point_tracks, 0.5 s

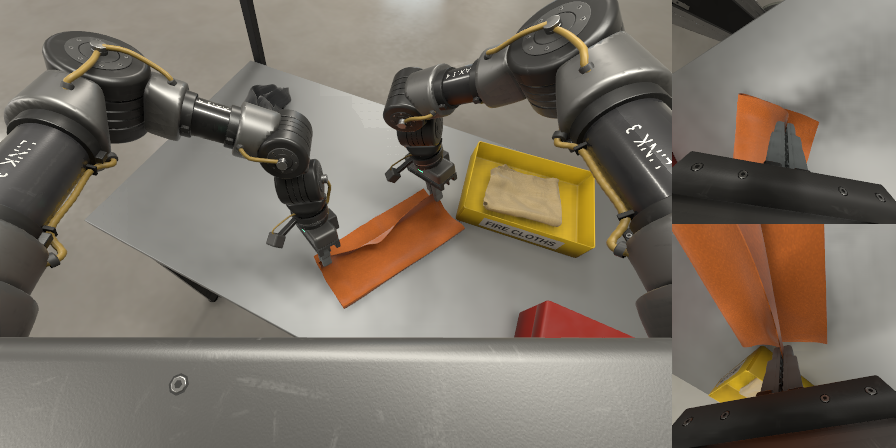R 247 -72 751, 39 56 73, -50 -53 68, 2. L -24 76 668, 18 71 68, -49 -53 69, 2. Base. Head 0 61. Camera 674, 0 -48 -87
0: (426.8, 158.6, 0.664)
1: (438.6, 195.8, 0.743)
2: (432.1, 191.6, 0.758)
10: (311.3, 217.9, 0.586)
11: (321.7, 254.5, 0.676)
12: (326.4, 260.6, 0.661)
base: (0.000, 0.000, 0.000)
head: (0.001, 1.065)

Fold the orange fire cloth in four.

0: (418.0, 158.1, 0.690)
1: (430.0, 193.8, 0.771)
2: (424.3, 190.1, 0.784)
10: (306.5, 214.7, 0.614)
11: (317.3, 250.5, 0.702)
12: (321.3, 255.8, 0.688)
